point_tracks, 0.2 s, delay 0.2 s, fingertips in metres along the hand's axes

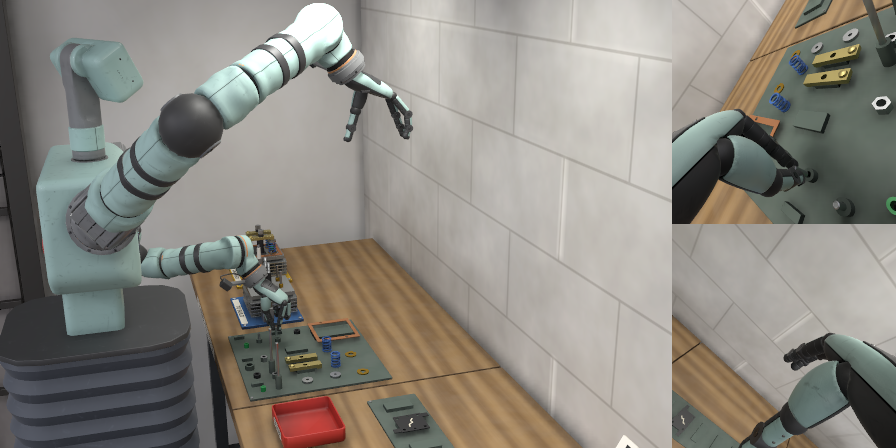R 69 -154 1433, 3 95 31, 97 -10 22, 81, tips 13 -10 103, 18 89 104, 3 90 105. L -139 242 1987, 3 95 31, -97 -5 24, 0, tips 13 -30 105, 14 -44 106, 5 -37 57. Base. Camera 1756, -3 -95 -30
0: (374.4, 62.0, 1.397)
1: (346.9, 135.3, 1.422)
2: (403.4, 130.8, 1.444)
3 thumb: (0.013, -0.010, 0.103)
4 index: (0.018, 0.089, 0.104)
5 middle: (0.003, 0.090, 0.105)
10: (273.6, 278.0, 1.950)
11: (272.2, 324.9, 1.989)
12: (280.2, 325.5, 1.984)
13 thumb: (0.013, -0.030, 0.105)
14 index: (0.014, -0.044, 0.106)
15 middle: (0.005, -0.037, 0.057)
base: (0.000, 0.000, 0.000)

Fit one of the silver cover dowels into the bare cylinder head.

0: (374.3, 62.0, 1.397)
1: (346.9, 135.3, 1.422)
2: (403.5, 130.8, 1.445)
10: (273.9, 277.1, 1.951)
11: (272.4, 324.1, 1.990)
12: (280.6, 324.7, 1.985)
13 thumb: (0.013, -0.036, 0.103)
14 index: (0.014, -0.043, 0.105)
